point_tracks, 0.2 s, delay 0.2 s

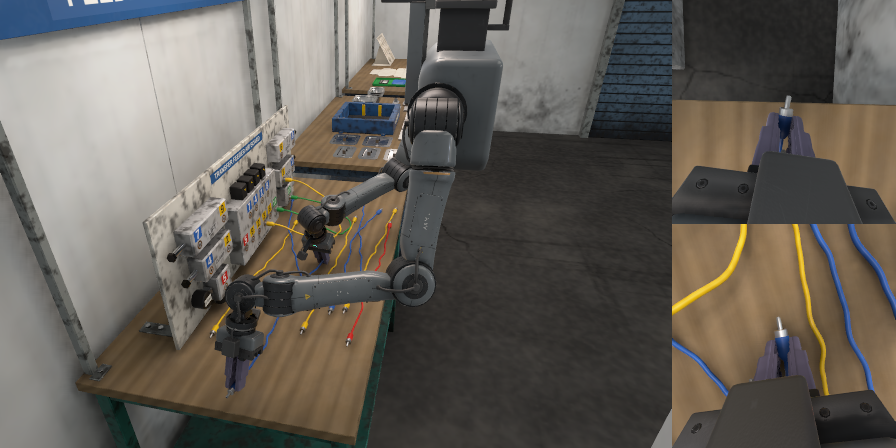R -43 117 1518, 15 63 76, 94 16 -31, 14. L -225 354 1003, -13 98 14, -93 -17 33, 14. Base. Camera 871, -2 -87 -49
0: (316.0, 236.1, 1.426)
1: (317.8, 256.7, 1.523)
2: (327.1, 258.5, 1.513)
10: (239.7, 330.4, 0.986)
11: (228.1, 379.1, 1.009)
12: (241.2, 383.4, 0.998)
base: (0.000, 0.000, 0.000)

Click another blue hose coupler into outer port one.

0: (315.4, 224.7, 1.406)
1: (319.2, 246.7, 1.500)
2: (324.8, 247.8, 1.494)
10: (237.3, 315.6, 0.965)
11: (228.1, 366.5, 0.985)
12: (236.0, 369.0, 0.979)
